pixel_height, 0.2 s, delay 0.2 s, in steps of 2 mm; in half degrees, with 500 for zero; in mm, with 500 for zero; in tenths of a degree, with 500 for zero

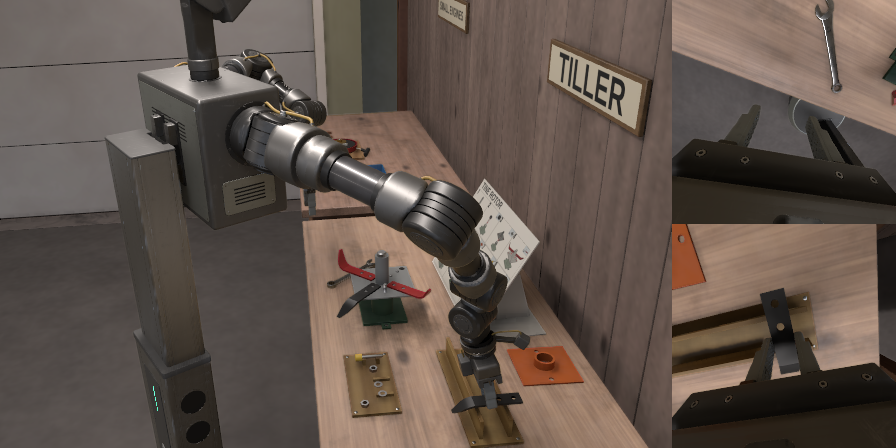R 280 904 1086, 21 98 2, 7 0 -100, 29. L -110 787 1839, 0 100 0, 22 0 -98, 64. Base. Camera 1808, -2 42 91, 100 4 0

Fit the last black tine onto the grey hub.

R474354487500515500491 L309206510 B500500500
